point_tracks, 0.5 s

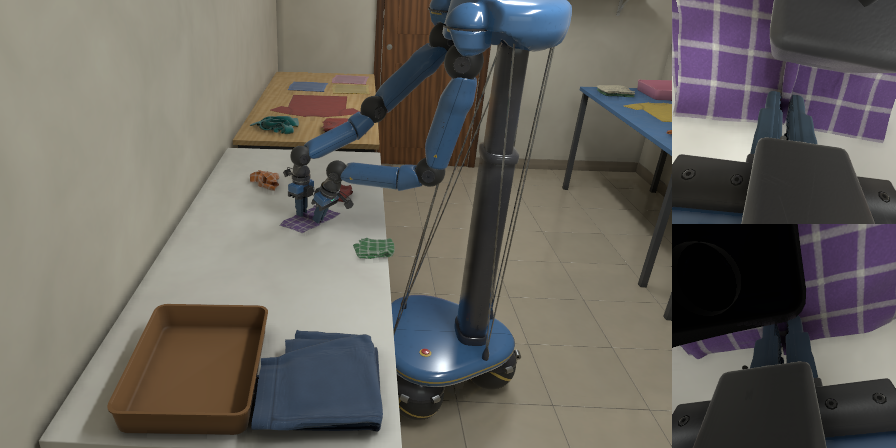R -130 -45 2138, -2 89 46, -64 34 -69, 10. L -65 -23 2089, -31 71 63, 63 -34 69, 9. Base. Camera 950, 2 -89 -45
0: (300.2, 181.7, 2.083)
1: (303.2, 209.7, 2.148)
2: (297.9, 212.3, 2.127)
10: (327.1, 192.6, 2.014)
11: (319.9, 215.6, 2.100)
12: (314.7, 218.2, 2.079)
base: (0.000, 0.000, 0.000)

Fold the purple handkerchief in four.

0: (300.1, 173.5, 2.069)
1: (302.8, 202.2, 2.132)
2: (298.3, 204.3, 2.114)
10: (327.2, 184.2, 1.999)
11: (319.7, 207.8, 2.083)
12: (315.2, 210.1, 2.066)
